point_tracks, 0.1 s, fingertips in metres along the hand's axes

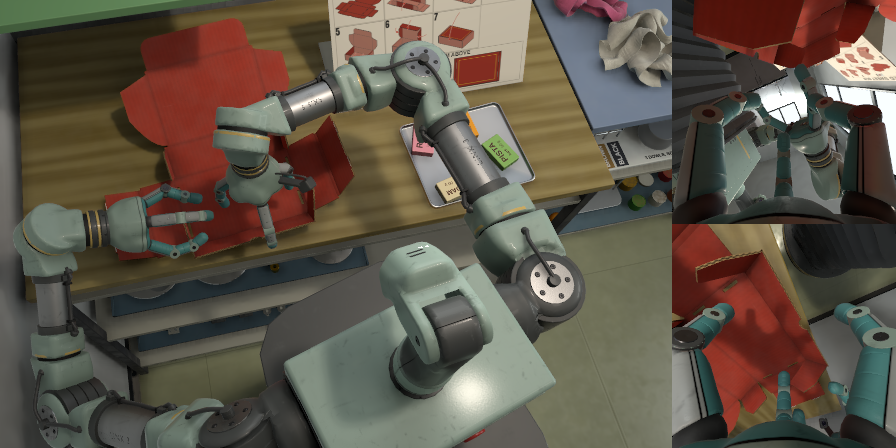R -132 -27 1105, 1 45 89, -67 67 -33, 121, tips 0 -68 147, 59 34 146, -59 34 147. L -232 -11 1057, 90 -11 43, -33 -83 46, 60, tips 0 38 146, 33 -19 147, -32 -19 146. Base. Camera 1116, 4 -40 -91
0: (252.0, 172.5, 0.998)
1: (288.3, 182.2, 1.128)
2: (232.1, 234.2, 1.082)
3 thumb: (0.000, -0.068, 0.147)
4 index: (0.059, 0.034, 0.146)
5 middle: (-0.059, 0.034, 0.147)
10: (125.0, 224.7, 1.006)
11: (193.3, 197.8, 1.076)
12: (203.7, 236.2, 1.039)
13 thumb: (0.000, 0.038, 0.146)
14 index: (0.033, -0.019, 0.147)
15 middle: (-0.032, -0.019, 0.146)
base: (0.000, 0.000, 0.000)

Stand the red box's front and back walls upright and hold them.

0: (251.5, 181.8, 1.026)
1: (286.3, 189.7, 1.157)
2: (233.1, 241.8, 1.110)
3 thumb: (0.000, -0.069, 0.147)
4 index: (0.060, 0.035, 0.146)
10: (123.6, 224.3, 1.009)
11: (192.1, 197.9, 1.078)
12: (202.1, 236.3, 1.041)
14 index: (0.033, -0.019, 0.146)
15 middle: (-0.033, -0.019, 0.146)
